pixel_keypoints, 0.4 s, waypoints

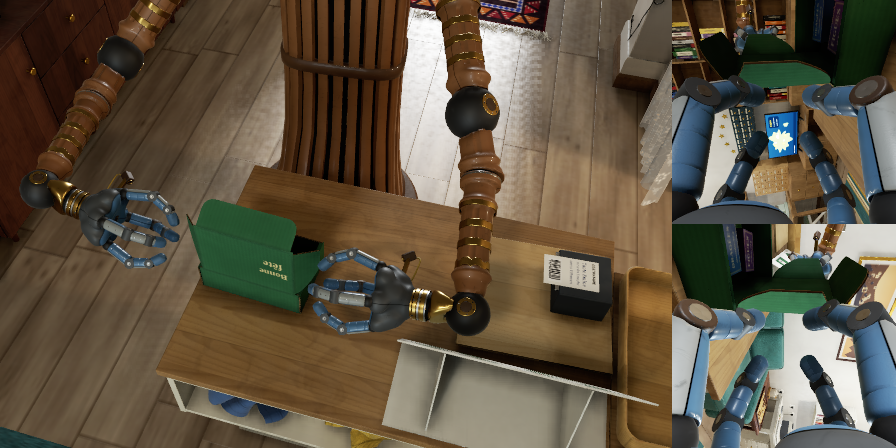R -354 30 1396, 93 36 -6, -10 11 -99, 61, tips 0 -40 178, 40 0 179, 0 40 179, -40 0 178. L -23 123 1326, -93 -14 33, 34 -4 94, 60, tips 0 39 179, 40 0 179, 0 -40 179, -40 0 179. Base. Camera 2119, 1 -62 -78

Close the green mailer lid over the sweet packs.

R291489500351518502337524497t500500500i500500500m500500500r500500500 L534594510484576511469582507t500500500i499500501m501500499r500500500 B500500500
